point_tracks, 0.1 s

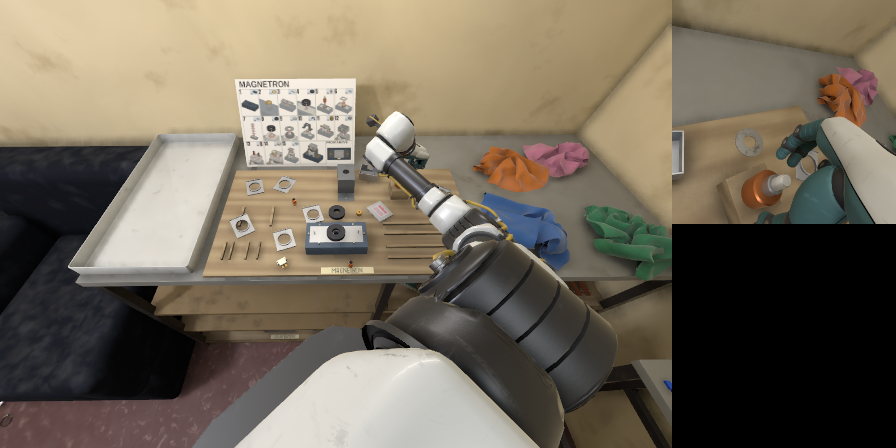R 219 -170 824, 0 60 80, 78 -50 38, 56, tips 15 11 125, 24 81 126, 6 81 125, -10 40 66, -21 39 60. Base. Head -41 53. Camera 677, 0 -60 -80
0: (412.0, 137.9, 0.728)
1: (394.8, 175.2, 0.810)
2: (410.8, 165.2, 0.838)
3: (0.015, 0.011, 0.125)
4: (0.024, 0.081, 0.126)
5: (0.006, 0.081, 0.125)
6: (-0.010, 0.040, 0.066)
7: (-0.021, 0.039, 0.060)
base: (0.000, 0.000, 0.000)
head: (-0.710, 0.926)

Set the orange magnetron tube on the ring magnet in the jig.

0: (410.1, 145.6, 0.749)
1: (394.1, 180.8, 0.832)
2: (408.6, 171.6, 0.858)
3: (0.015, 0.014, 0.125)
4: (0.024, 0.080, 0.125)
5: (0.006, 0.080, 0.125)
6: (-0.010, 0.041, 0.065)
head: (-0.709, 0.926)
